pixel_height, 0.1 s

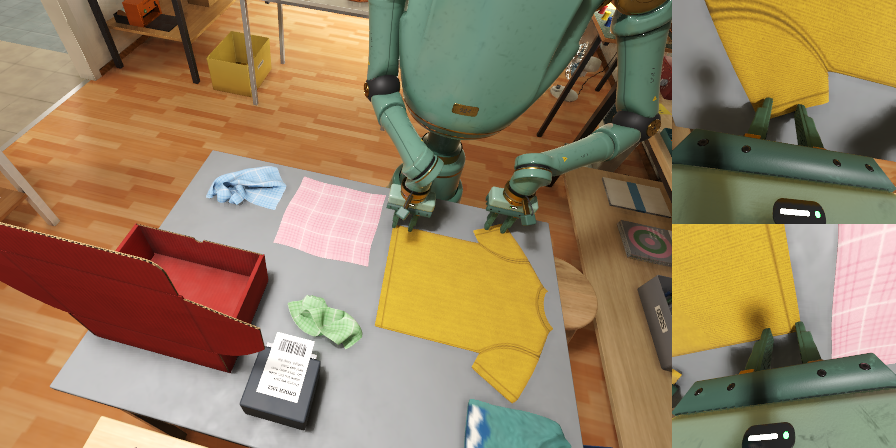R 228 770 611, -1 100 -1, -97 0 23, 32. L 484 767 614, -1 100 0, -97 0 23, 32. Base. Camera 784, 5 79 62, 100 -6 0

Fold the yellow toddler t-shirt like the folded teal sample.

R402224012500500500500 L494226016 B500500500
